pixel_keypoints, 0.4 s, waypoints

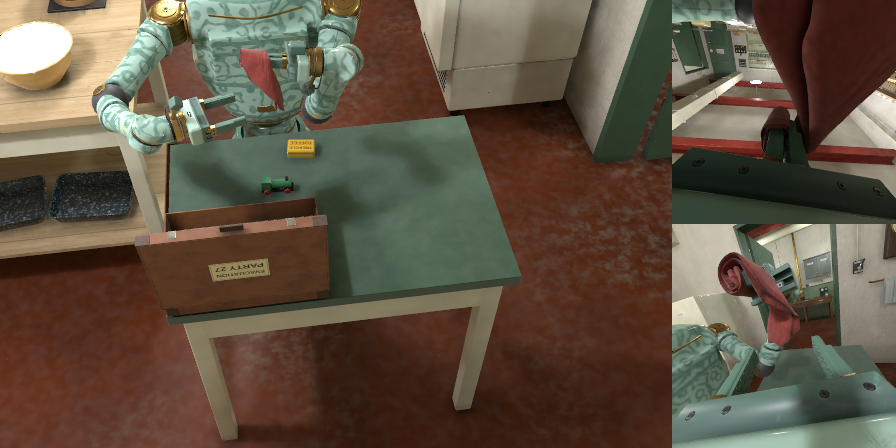R -235 -266 1727, 92 -30 23, 38 71 -60, 75. L -186 -374 1690, -99 1 -17, 13 64 -76, 4. Base. Camera 1542, -2 -64 -77

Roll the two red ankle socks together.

R350350500 L470258501419257501418250497 B500499500
